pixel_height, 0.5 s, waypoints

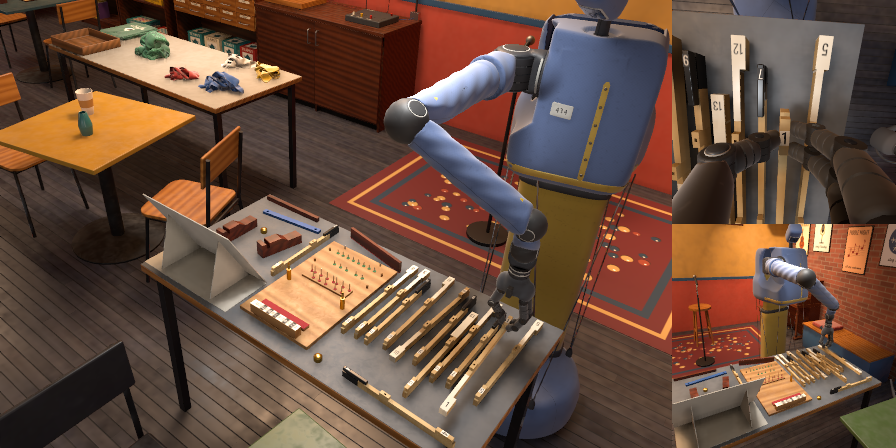R 540 1202 1321, 0 100 -1, 78 0 -63, 6, tips 0 -15 175, 15 14 177, -15 14 178. Base. Camera 1293, 1 55 84, 100 -2 0

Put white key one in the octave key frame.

R507316105501500500494t500521489i500482492m500482492 B500500500
